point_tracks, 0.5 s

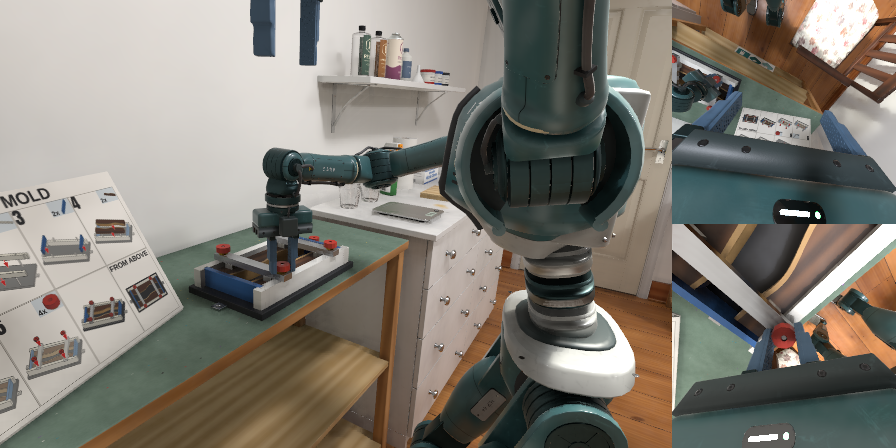R -110 87 886, -4 96 28, 90 -9 43, 29. L -53 -194 481, -4 96 28, -30 26 -92, 110. Base. Camera 1262, 4 -96 -28
0: (281.8, 208.6, 0.853)
1: (269.8, 266.8, 0.876)
2: (292.6, 263.7, 0.897)
10: (289.2, -75.2, 0.447)
11: (261.2, 41.8, 0.422)
12: (308.5, 54.9, 0.541)
base: (0.000, 0.000, 0.000)

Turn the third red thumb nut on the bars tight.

0: (281.3, 208.1, 0.852)
1: (265.6, 266.8, 0.872)
2: (295.8, 262.9, 0.899)
10: (289.0, -75.2, 0.447)
11: (261.0, 41.9, 0.422)
12: (308.4, 54.9, 0.541)
